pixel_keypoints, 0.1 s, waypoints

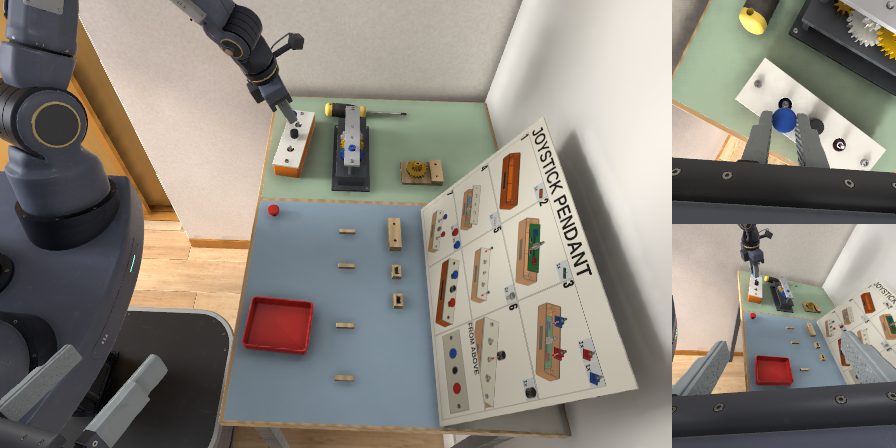R -214 132 395, 35 -54 77, 90 -5 -44, 110. L -105 -249 959, 31 43 85, 38 76 -52, 22. Base. Camera 1524, 1 -57 -82

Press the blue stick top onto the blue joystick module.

R145886500227701500319721500 L436281512461342517458333505 B500500500
